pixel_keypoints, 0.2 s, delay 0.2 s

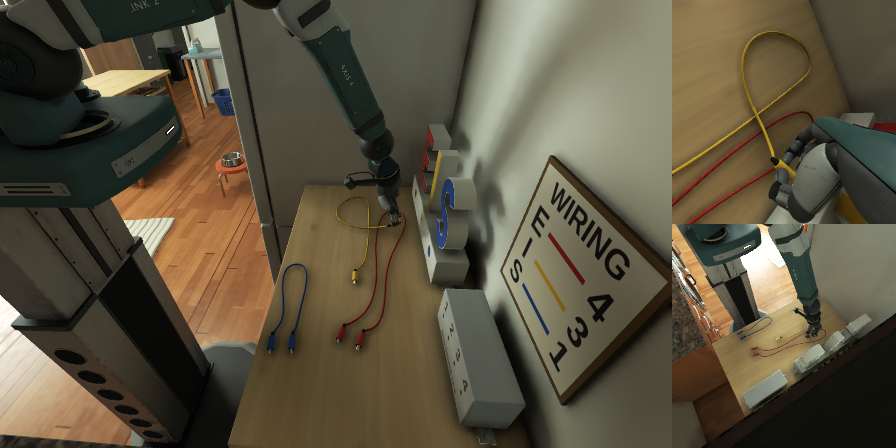R 157 9 803, 32 94 9, 16 -14 98, 0, tips 17 36 105, 19 56 108, 7 44 63. Base. Camera 541, -3 -79 -62

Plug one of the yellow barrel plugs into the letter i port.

R558436524573501517572500526t503519488i504481486m500500500 B500500500
